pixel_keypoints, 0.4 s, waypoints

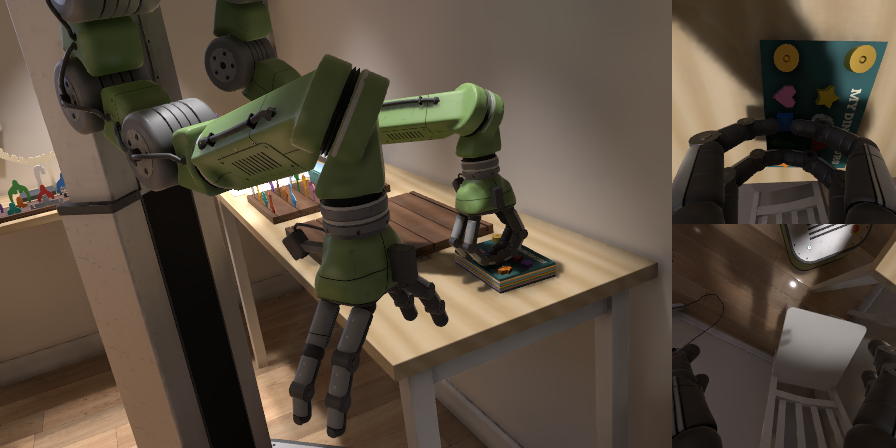R 42 141 586, 15 93 34, 59 -36 73, 126, tips 19 -94 133, 18 94 134, -18 95 134, -18 -94 134. L 263 63 1017, 18 95 24, 94 -24 23, 11, tips 18 14 131, 18 -13 131, -18 -5 131, -18 6 131. Base. Camera 454, -16 -93 -34

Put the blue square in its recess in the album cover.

R525547500t500500500i500500500m500499500r500500500 L645450499663549500645557499t500503500i500498500m500497500r500503500 B500500500
